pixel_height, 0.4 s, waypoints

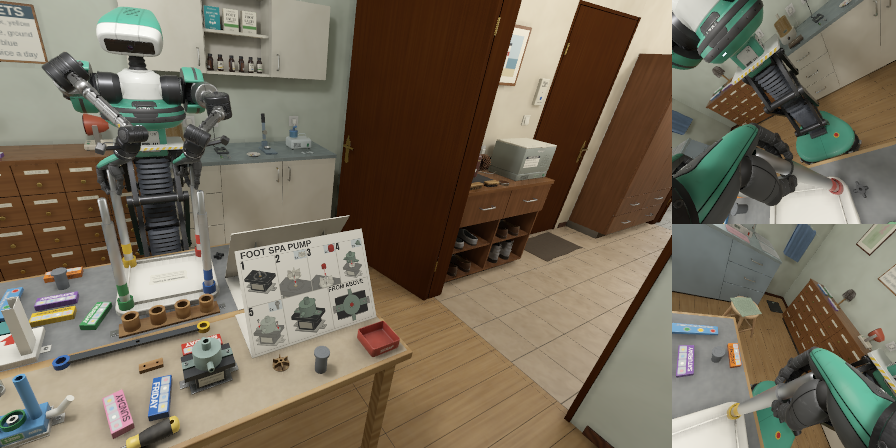R -696 455 1052, 0 100 -1, -96 0 29, 20, tips 14 28 124, 24 62 126, 6 63 125, -10 43 56, -22 41 51. L -476 452 1160, -1 100 0, 69 0 -72, 20, tips 16 -28 124, 24 -63 125, 5 -63 125, -10 -42 56, -22 -41 51. Base. Camera 772, 4 44 90, 100 -8 0

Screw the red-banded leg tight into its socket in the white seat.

R113189318500499500506t500497500i500504500m500503500r500499500l500500500 L193183320500500499506t500503500i500497500m500497500r500500500l501500500 B500500500
